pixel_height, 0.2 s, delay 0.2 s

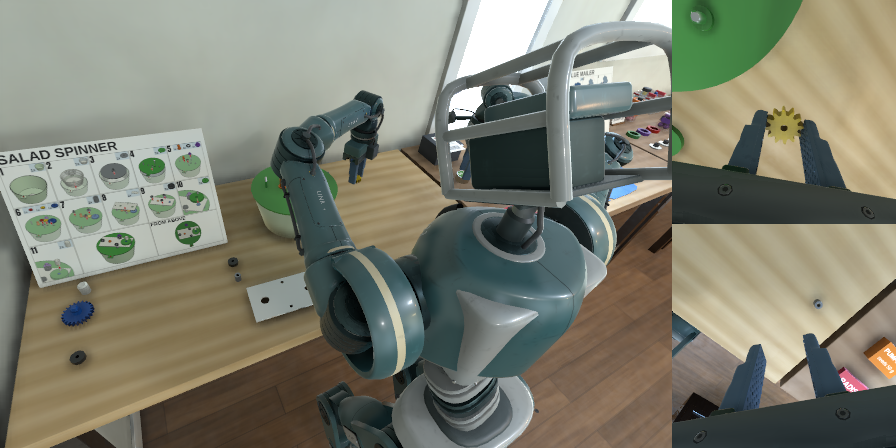R 396 492 780, 0 100 0, 13 0 99, 37. L 106 557 812, -1 100 0, 52 0 86, 32. Base. Camera 695, 6 68 73, 100 -9 0

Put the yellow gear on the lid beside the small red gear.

R465170203 L326165180500465500468 B500500500
